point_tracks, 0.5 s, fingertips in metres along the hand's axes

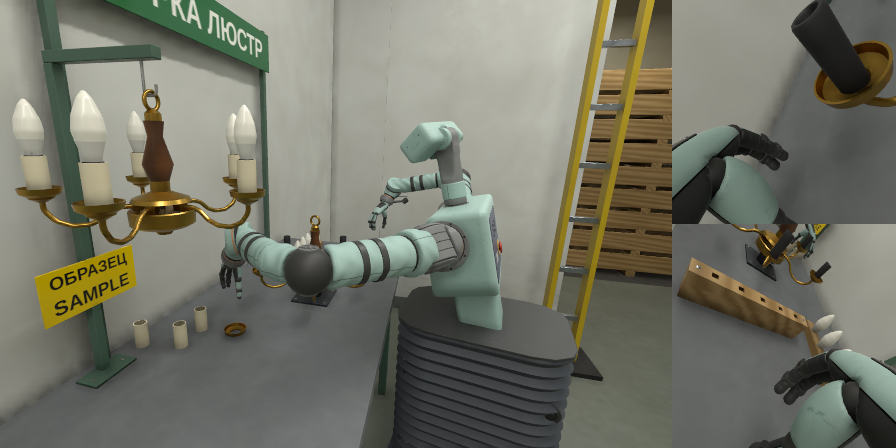R 195 13 1546, -2 97 24, -83 12 -54, 46, tips 13 10 105, 20 68 105, 5 68 106. L -295 186 958, -3 97 24, 65 20 -73, 74, tips 13 4 104, 20 -83 106, 6 -82 105. Base. Camera 498, 2 -97 -24
0: (378.8, 200.1, 1.517)
1: (382.9, 225.0, 1.564)
2: (371.9, 226.8, 1.528)
3 thumb: (0.013, 0.010, 0.105)
4 index: (0.020, 0.068, 0.105)
5 middle: (0.005, 0.068, 0.106)
10: (229.2, 248.3, 0.929)
11: (238.6, 294.3, 0.924)
12: (224.5, 283.0, 0.993)
13 thumb: (0.013, 0.004, 0.104)
14 index: (0.020, -0.083, 0.106)
15 middle: (0.006, -0.082, 0.105)
base: (0.000, 0.000, 0.000)

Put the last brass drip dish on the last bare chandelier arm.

3 thumb: (0.012, 0.009, 0.105)
5 middle: (0.005, 0.069, 0.106)
10: (230.9, 270.2, 0.856)
11: (243.5, 319.5, 0.854)
12: (224.0, 306.9, 0.915)
15 middle: (0.005, -0.082, 0.105)
